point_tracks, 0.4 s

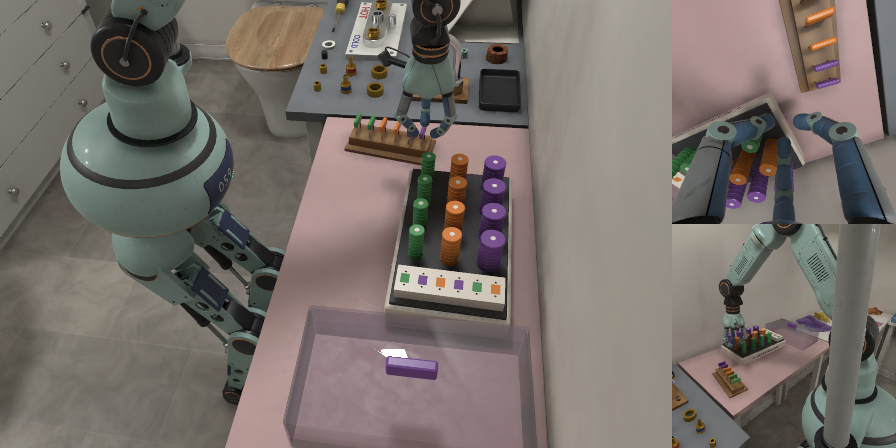R 165 -180 1079, 5 68 73, 92 -32 23, 26, tips 0 -21 147, 18 11 147, -18 10 147. Base. Camera 814, -7 -67 -74
0: (428.0, 69.4, 0.991)
1: (413.0, 129.4, 1.074)
2: (434.7, 122.5, 1.084)
3: (0.000, -0.021, 0.147)
4: (0.018, 0.011, 0.147)
5: (-0.018, 0.010, 0.147)
base: (0.000, 0.000, 0.000)

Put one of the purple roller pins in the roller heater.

0: (428.8, 61.2, 1.058)
1: (416.7, 119.6, 1.138)
2: (433.4, 109.8, 1.156)
5: (-0.018, 0.011, 0.147)
